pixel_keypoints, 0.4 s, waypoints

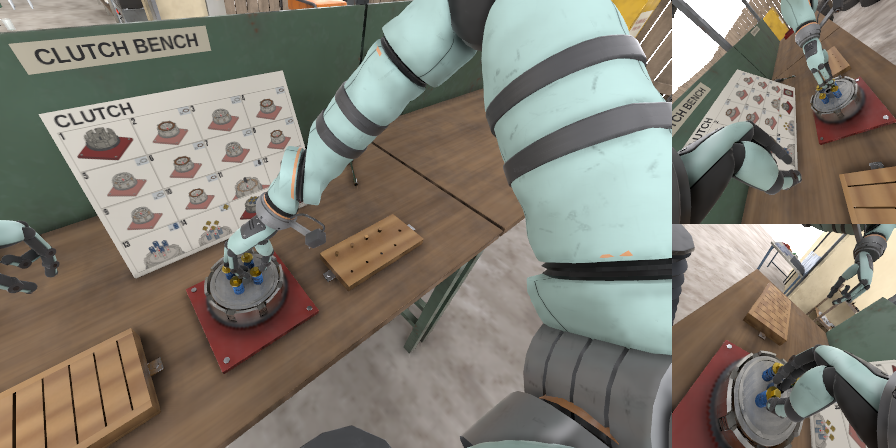R -145 79 508, -6 70 71, -96 17 -24, 17, tips 11 24 104, 20 52 105, 6 54 105. L -379 68 369, -4 70 72, -39 65 -65, 5, tips 13 -27 105, 13 -52 106, 6 -37 62. Base. Head -29 41. Camera 550, 5 -70 -71

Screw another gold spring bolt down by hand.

R406493504423554515413575491t502499500i500494501m500493500 L131475504192592499215566507t500500500i500500500m500500500 B500500500
